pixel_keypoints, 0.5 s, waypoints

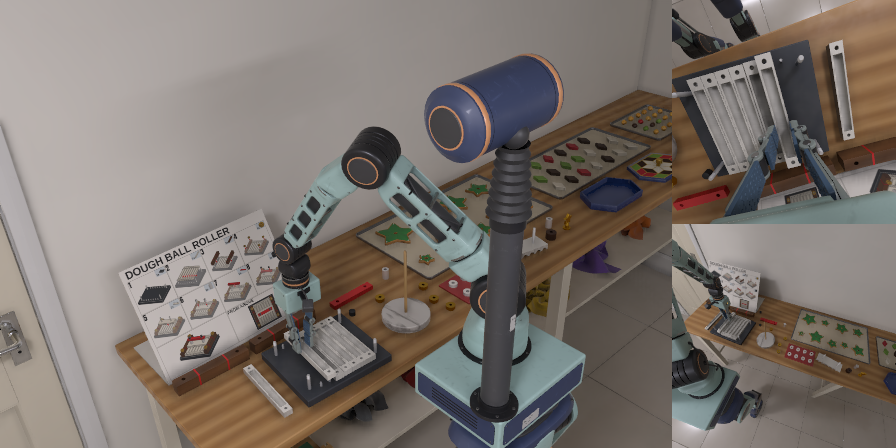R -82 286 1718, 6 85 52, -81 35 -48, 22. Base. Camera 1210, -6 -85 -52

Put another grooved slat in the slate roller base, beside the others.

R463621504471674502462682505 B500500500
